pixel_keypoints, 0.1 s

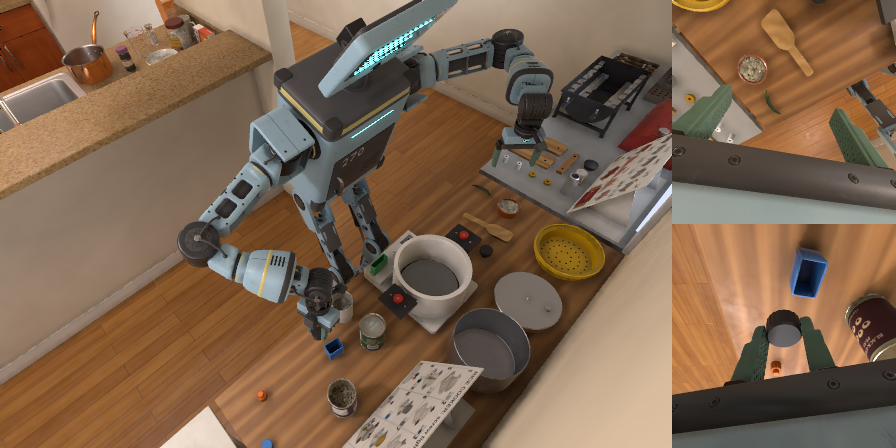R -52 310 1136, -5 74 67, 83 40 -39, 35. L 558 -194 1245, 6 62 78, -100 0 8, 105. Base. Camera 1209, -7 -61 -79

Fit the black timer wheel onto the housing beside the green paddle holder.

R493598514489634507495638519 L687361500 B500500500
